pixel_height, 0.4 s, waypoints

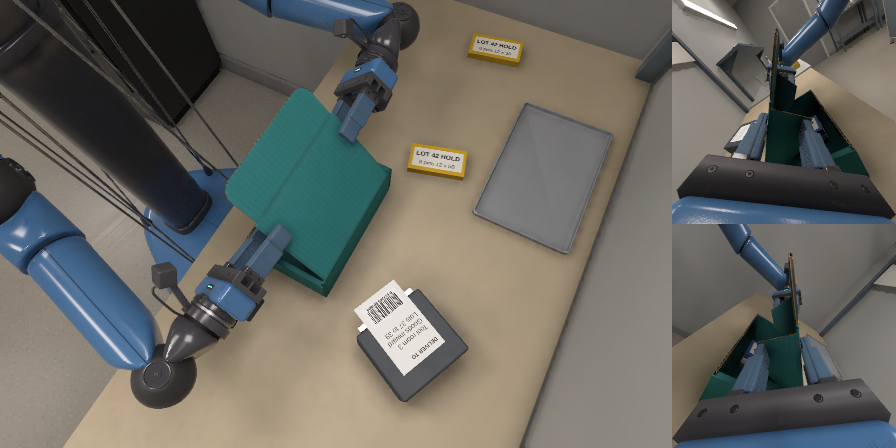R -131 539 205, 52 11 85, 64 -70 -31, 45. L -33 539 376, -46 10 -88, -59 71 39, 45. Base. Camera 679, -6 92 38, 100 7 0

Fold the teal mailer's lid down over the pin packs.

R267235125489497486499 L332137125494503483499 B500500500
